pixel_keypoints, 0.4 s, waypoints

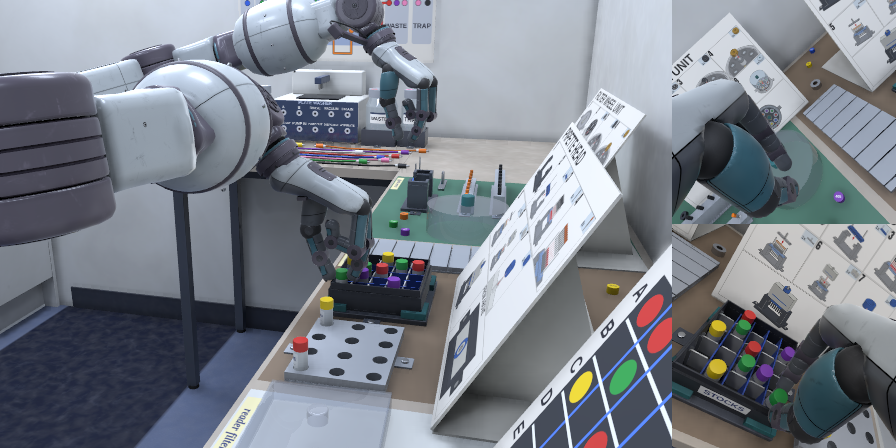R 7 64 935, 7 96 27, 96 1 -29, 5, tips 21 40 153, 24 75 155, 9 55 79. L 134 -176 1249, -1 95 30, -87 -16 47, 1, tips 21 -42 153, 24 -73 155, 9 -55 93. Camera 407, 0 -95 -30

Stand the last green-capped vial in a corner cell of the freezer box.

R498443500494564501514565499t500496500i499503500m500500501 L572266500565361499573362501t500500500i500500500m500500500
